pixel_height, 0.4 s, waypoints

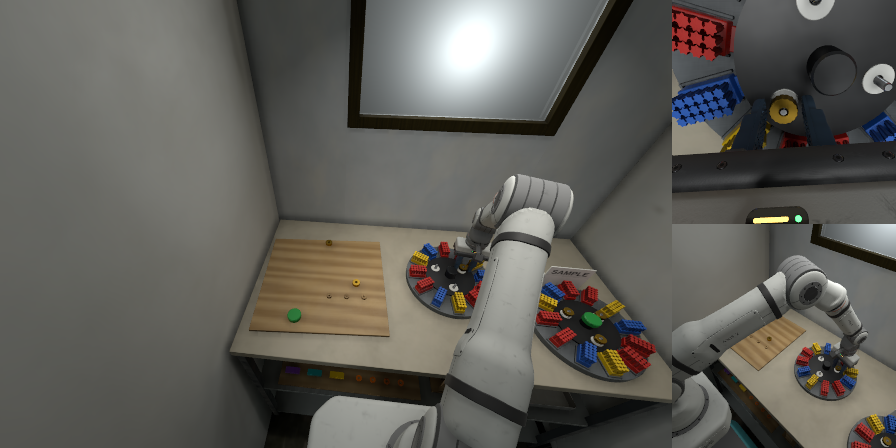R 461 754 595, 0 100 0, -96 0 27, 34. Base. Camera 807, 0 67 74, 100 0 0

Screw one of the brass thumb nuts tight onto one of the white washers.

R462266054500475500500
